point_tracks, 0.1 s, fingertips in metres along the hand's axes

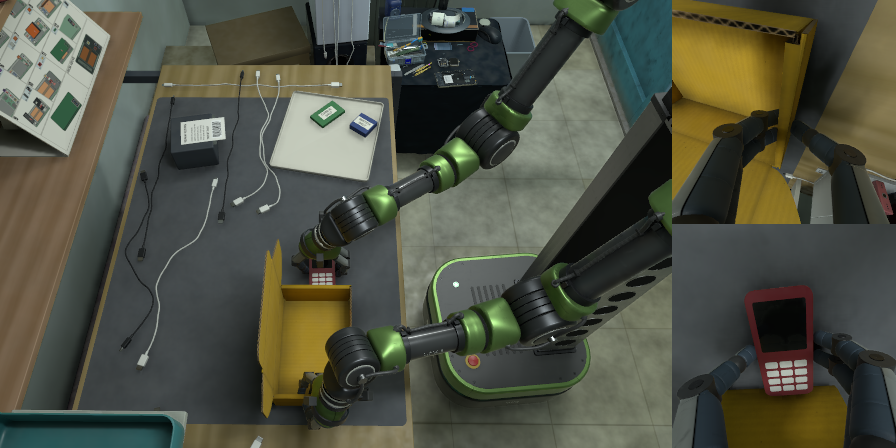R -33 104 1185, 1 51 86, 100 -2 1, 60, tips 0 -38 146, 12 40 146, -12 38 146. L -55 341 1000, -36 26 89, 0 96 -28, 6, tips 0 15 145, 12 -7 146, -12 -9 146. Base. Camera 1890, -1 -51 -86
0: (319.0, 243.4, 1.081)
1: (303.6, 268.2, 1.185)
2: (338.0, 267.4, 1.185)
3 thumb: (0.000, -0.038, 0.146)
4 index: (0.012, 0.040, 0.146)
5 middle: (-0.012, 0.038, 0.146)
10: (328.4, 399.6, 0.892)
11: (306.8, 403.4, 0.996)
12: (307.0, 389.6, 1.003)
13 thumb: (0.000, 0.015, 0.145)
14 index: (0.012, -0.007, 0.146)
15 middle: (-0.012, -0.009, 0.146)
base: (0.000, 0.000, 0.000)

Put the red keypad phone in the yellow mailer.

0: (319.0, 243.7, 1.082)
1: (304.6, 268.4, 1.185)
2: (336.9, 267.5, 1.186)
3 thumb: (0.000, -0.040, 0.146)
4 index: (0.012, 0.033, 0.146)
5 middle: (-0.012, 0.033, 0.146)
10: (328.3, 399.7, 0.892)
11: (306.7, 401.9, 0.997)
12: (306.9, 391.1, 1.002)
13 thumb: (0.000, 0.003, 0.140)
14 index: (0.012, 0.002, 0.142)
15 middle: (-0.012, 0.001, 0.143)
